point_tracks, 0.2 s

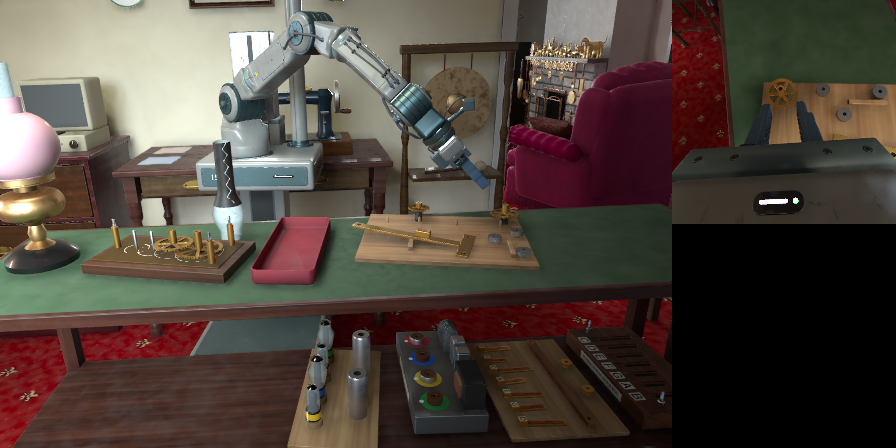R 314 -95 1092, 70 68 19, -7 34 -94, 31. Base. Camera 398, -3 -94 -33
0: (443.2, 139.7, 1.069)
1: (477.6, 176.3, 1.116)
2: (482.3, 182.3, 1.069)
base: (0.000, 0.000, 0.000)

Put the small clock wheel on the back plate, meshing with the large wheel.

0: (450.7, 141.2, 1.072)
1: (484.5, 177.1, 1.120)
2: (490.0, 183.2, 1.073)
base: (0.000, 0.000, -0.001)
